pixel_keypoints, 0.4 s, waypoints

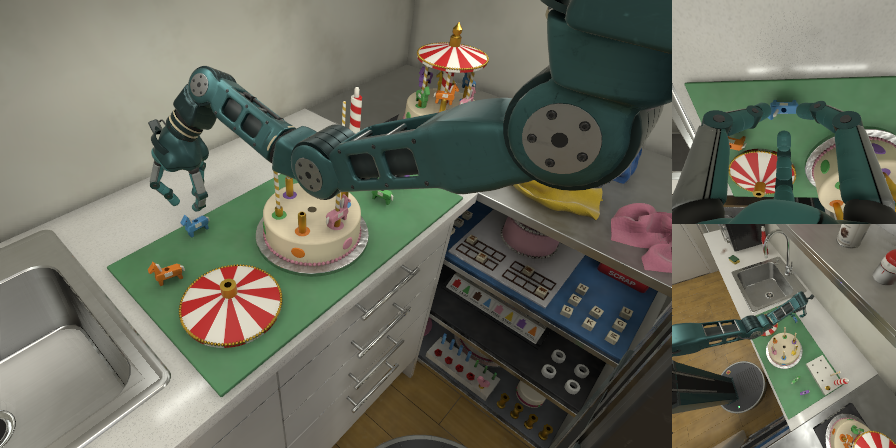R -297 -53 891, -9 73 68, 97 -11 24, 36, tips 0 -27 153, 22 13 153, -23 13 153. Base. Camera 654, 2 -75 -66

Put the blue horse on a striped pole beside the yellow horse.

R349411527345484525369481524i500500500m500500500 B500500500
